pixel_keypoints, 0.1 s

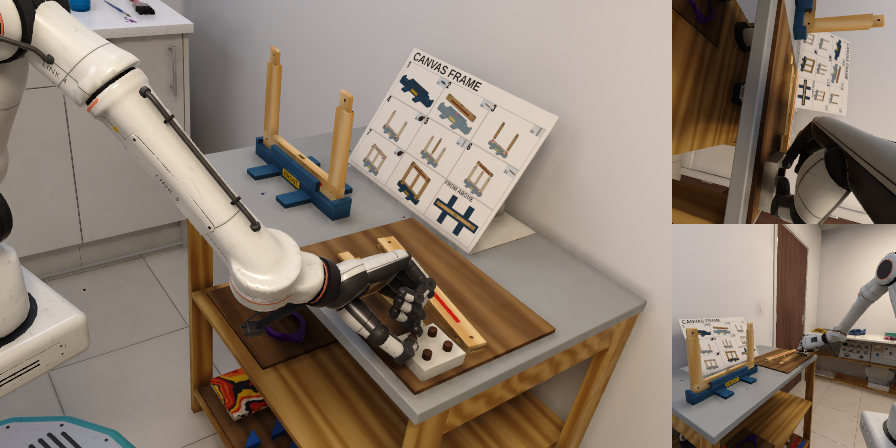R 126 174 951, 71 68 15, 32 -52 79, 5, tips 23 47 155, 25 85 157, 9 62 105, -14 57 94, -31 55 85. Base. Camera 671, 10 -84 -52

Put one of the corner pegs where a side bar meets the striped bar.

R526594501581681504585668499t502503500i501495500m500501500r499500500l501500500 B500500500
